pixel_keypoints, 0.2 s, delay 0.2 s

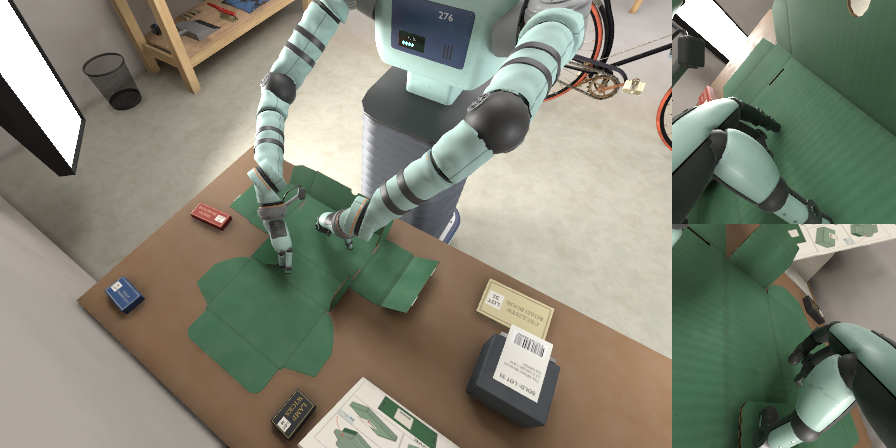R -122 92 842, -4 73 68, 27 66 -70, 32, tips 12 9 91, 13 70 92, 5 37 62. L -8 31 885, 4 55 83, 80 48 -36, 64, tips 13 13 102, 13 -89 103, 5 -37 62. Base. Camera 761, -5 -56 -83

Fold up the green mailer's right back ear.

R426470473430519473432539478t501500499i500500500m500500500 L494481513507531515486511509t500493501i501515503m500500500 B500500500
